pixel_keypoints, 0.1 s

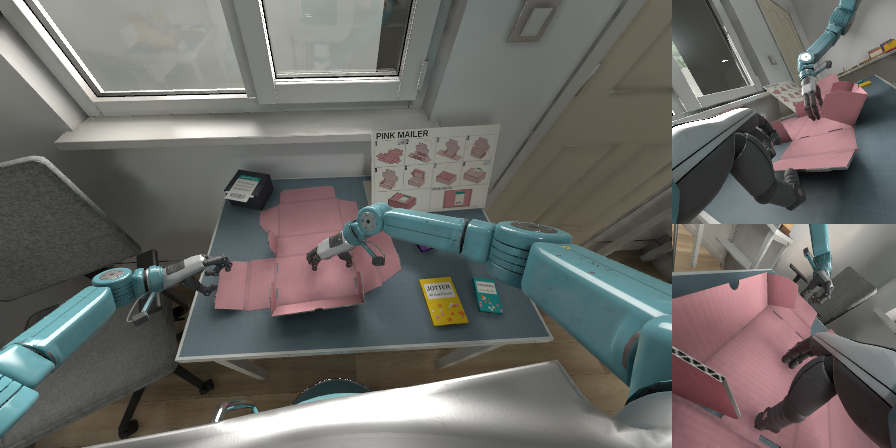R -13 118 710, -1 59 81, -100 4 -4, 83, tips 15 -2 124, 21 95 126, 4 96 125. L -299 147 662, 59 42 69, -61 79 3, 27, tips 16 -18 106, 16 -76 108, 6 -44 74. Base. Camera 654, 0 -60 -80

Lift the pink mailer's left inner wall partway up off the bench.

R493532514514562509477567513t500500500i500500500m500510502 L349554486391584487399567487t502499500i500501500m500500500 B500500500
